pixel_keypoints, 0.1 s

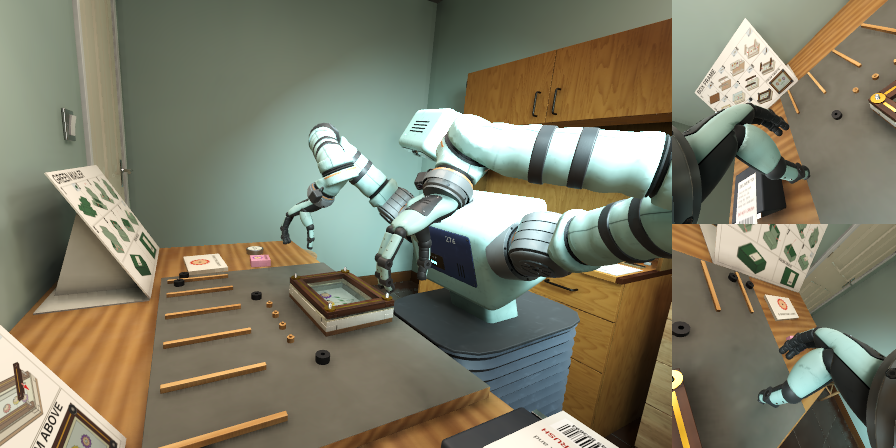R -91 43 790, -5 98 19, -83 -14 54, 58, tips 13 4 105, 20 74 105, 5 76 105. L 93 71 441, -4 98 19, 80 -8 59, 57, tips 13 -5 105, 20 -74 106, 5 -75 106. Base. Camera 1131, 5 -98 -19

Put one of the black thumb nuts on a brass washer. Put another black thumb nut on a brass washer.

R445456491454534503433528477t500513500i500488500m500488500 L562462515566585508541600522t500488500i500511500m500512500 B500500500
